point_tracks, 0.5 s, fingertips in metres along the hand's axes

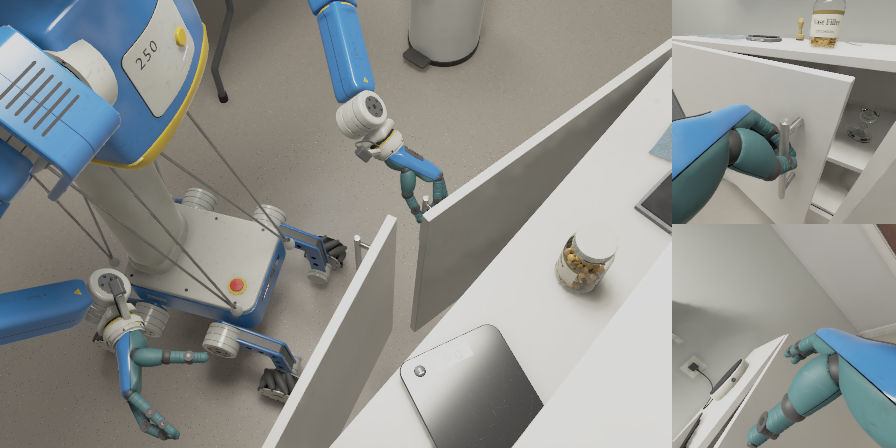R -227 256 1068, 95 28 -15, -32 86 -40, 96, tips 15 -12 123, 21 106 124, 4 106 125. L 162 -14 1325, 6 94 34, -100 6 3, 0, tips 15 -44 123, 21 -53 123, 4 -62 125. Base. Camera 1927, -6 -46 -88
0: (113.2, 367.8, 1.086)
1: (199.8, 356.8, 1.091)
2: (168.7, 430.0, 1.045)
3 thumb: (0.015, -0.012, 0.123)
4 index: (0.021, 0.106, 0.124)
5 middle: (0.004, 0.106, 0.125)
10: (420.0, 153.1, 1.285)
11: (416.2, 215.7, 1.325)
12: (426.9, 215.1, 1.324)
13 thumb: (0.015, -0.044, 0.123)
14 index: (0.021, -0.053, 0.123)
15 middle: (0.004, -0.062, 0.125)
base: (0.000, 0.000, 0.000)

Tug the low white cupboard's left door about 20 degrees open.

0: (113.4, 367.6, 1.086)
1: (200.0, 356.6, 1.091)
2: (168.9, 429.9, 1.045)
10: (403.7, 121.6, 1.318)
11: (394.5, 182.9, 1.360)
12: (404.9, 183.6, 1.358)
13 thumb: (0.018, -0.068, 0.111)
14 index: (0.020, -0.043, 0.119)
15 middle: (0.005, -0.050, 0.120)
